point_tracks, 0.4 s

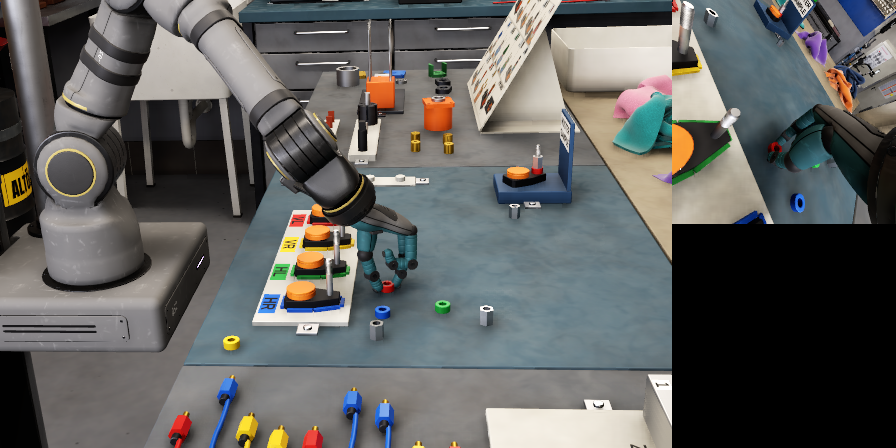R 64 69 1067, 4 93 36, 93 -16 32, 5, tips 13 26 104, 14 50 105, 5 37 60. Base. Camera 469, -4 -93 -37
0: (385.9, 186.6, 1.023)
1: (378.1, 281.8, 1.063)
2: (396.8, 278.0, 1.071)
3: (0.013, 0.026, 0.104)
4: (0.014, 0.050, 0.105)
5: (0.005, 0.037, 0.060)
base: (0.000, 0.000, 0.000)

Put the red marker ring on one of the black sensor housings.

0: (383.1, 137.7, 1.011)
1: (378.0, 235.5, 1.051)
2: (392.9, 232.4, 1.058)
3: (0.014, 0.036, 0.101)
4: (0.015, 0.041, 0.102)
5: (0.005, 0.037, 0.057)
